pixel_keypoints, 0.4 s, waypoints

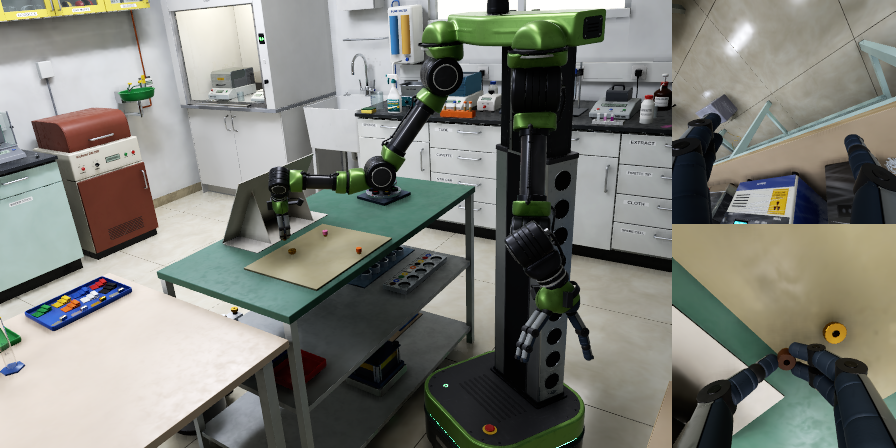R -191 35 2077, 9 93 37, 24 34 -91, 11, tips 0 -14 145, 12 14 146, -12 14 146. L 451 266 1167, -4 100 2, 98 3 18, 126, tips 0 75 145, 12 -74 147, -12 -74 147. Base. Camera 848, -9 -92 -37

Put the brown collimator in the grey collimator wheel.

R464448539468491536468493541t500508497i500493497m500493498 L719605500 B500500500
